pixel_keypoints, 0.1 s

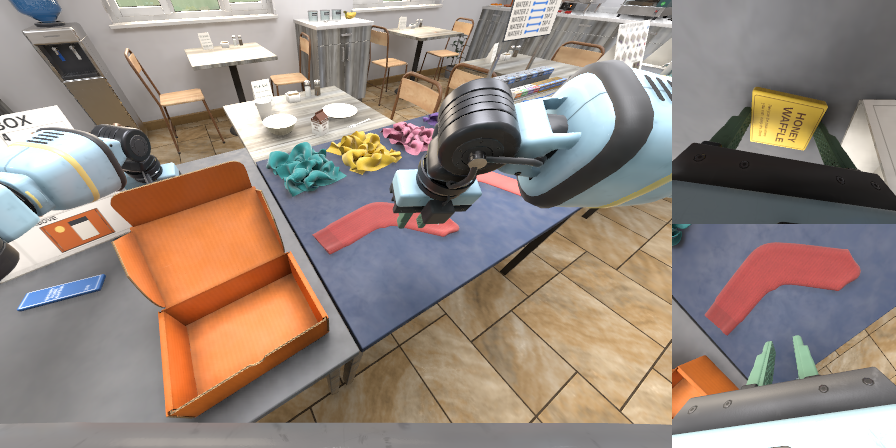R 141 -6 419, -1 44 90, 100 -3 2, 26. L -465 -61 650, -8 52 85, -92 30 -27, 84. Base. Head 0 48. Camera 456, 0 -67 -74

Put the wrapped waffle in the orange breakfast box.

R601436501 L312421494319473496356459494 B500500500 E501500
